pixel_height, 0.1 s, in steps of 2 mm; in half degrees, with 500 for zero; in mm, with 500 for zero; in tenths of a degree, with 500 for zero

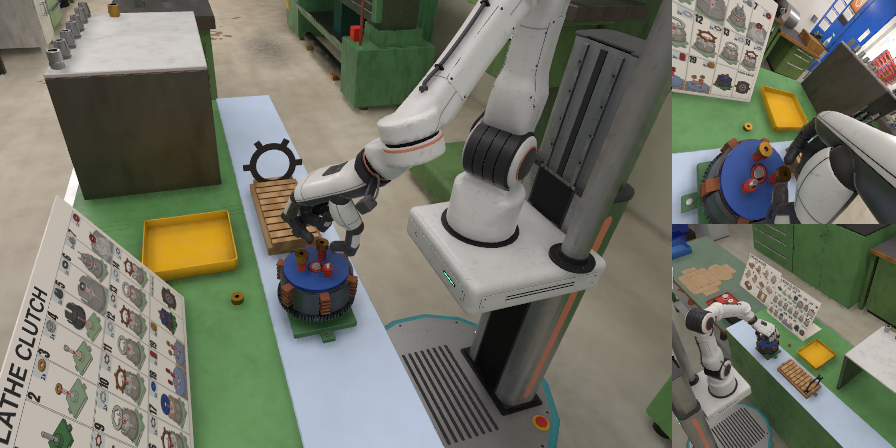R -4 540 673, 2 100 7, -88 -1 47, 18, tips 24 39 155, 24 94 157, 9 62 105, -14 58 92, -30 55 84. Base. Camera 1498, 2 59 81, 100 -4 0

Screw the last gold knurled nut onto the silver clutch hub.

R321243482500501500501t500500500i500500500m500500500r500500501l500500499 B500500500
